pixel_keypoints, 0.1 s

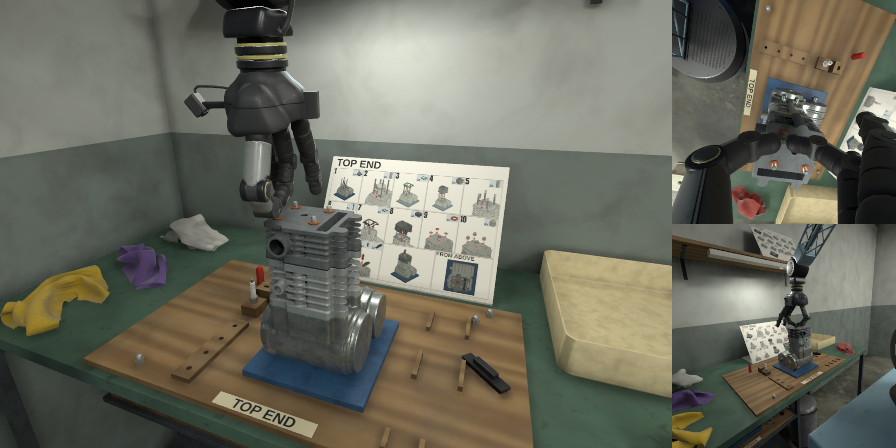R -81 -23 519, 3 91 42, 18 -42 89, 5, tips 0 -16 158, 30 101 174, 0 13 160, -30 101 174. Base. Camera 442, -1 -94 -35

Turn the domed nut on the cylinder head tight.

R430341499437478506446471492t500506496i500497501m500491495r500499501 B500500500
